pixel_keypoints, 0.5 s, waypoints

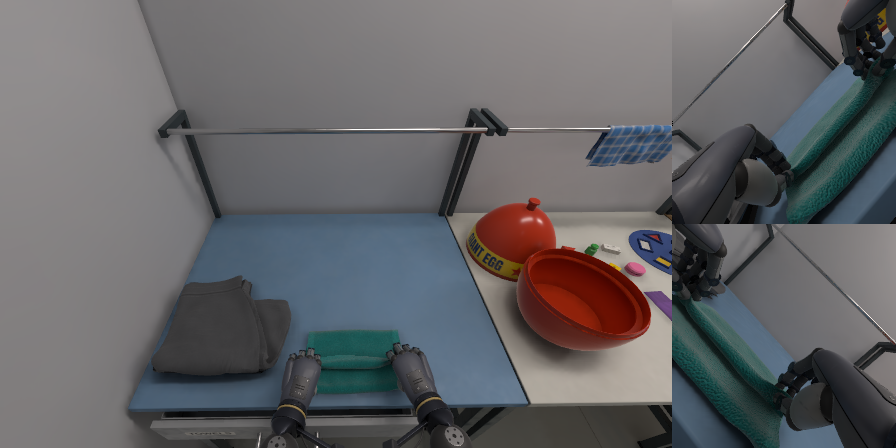R 146 342 716, -5 21 98, -31 -93 18, 0, tips 18 46 121, 23 60 126, 3 58 125, -13 53 122, -28 54 109. L -57 349 709, 1 21 98, -26 95 -20, 0, tips 16 -45 121, 16 -61 126, 3 -56 125, -13 -51 122, -28 -52 109. Base. Head 0 42. Camera 1549, 0 -74 -67

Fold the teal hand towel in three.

R571725498558710498555697498t500514494i497485494m501493497r500500500l500501500 L471733498475717498477703498t501488496i504514495m501505498r500500500l500500500 B500500500
